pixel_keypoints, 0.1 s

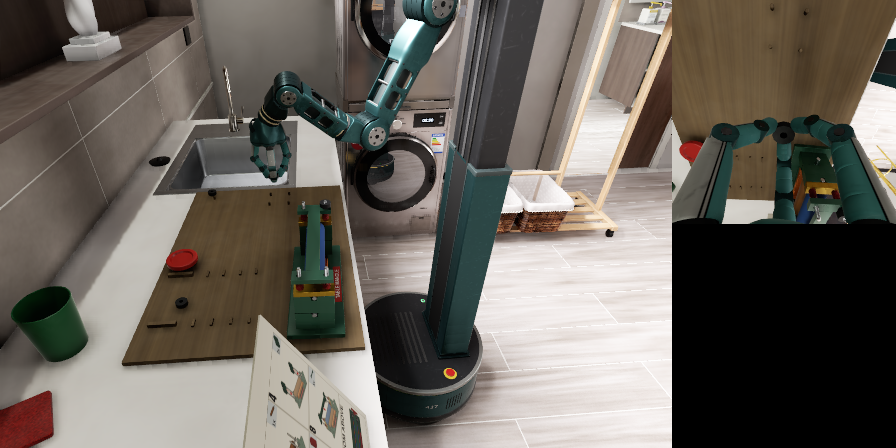R -171 -136 1113, 4 84 54, 94 16 -31, 20, tips 0 -18 152, 16 9 152, -17 10 152. Base. Camera 672, -2 -83 -56

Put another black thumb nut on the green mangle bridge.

R435358435437425435446425443t500511495i485492492m515491493 B500500500
